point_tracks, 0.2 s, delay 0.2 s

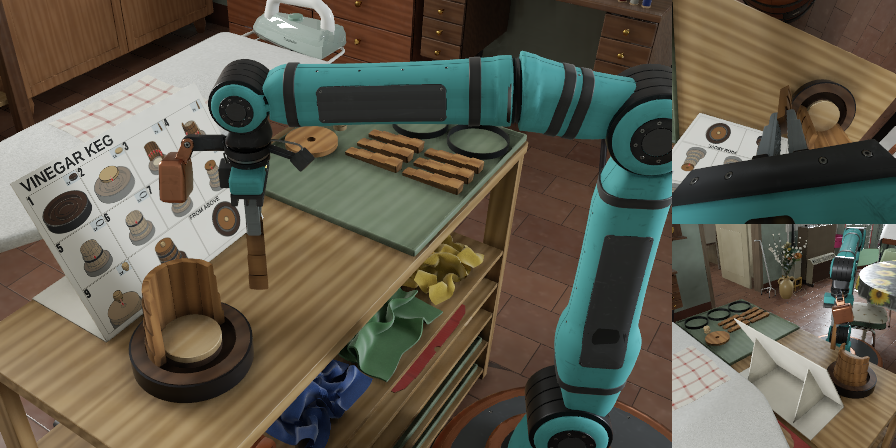R -128 0 1217, 1 80 60, -2 60 -80, 10. Camera 938, 0 -80 -60
0: (247.9, 158.2, 1.144)
1: (254.6, 217.1, 1.229)
2: (252.6, 228.7, 1.205)

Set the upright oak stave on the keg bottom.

0: (199.4, 193.3, 1.074)
1: (211.3, 256.1, 1.153)
2: (204.5, 264.2, 1.138)
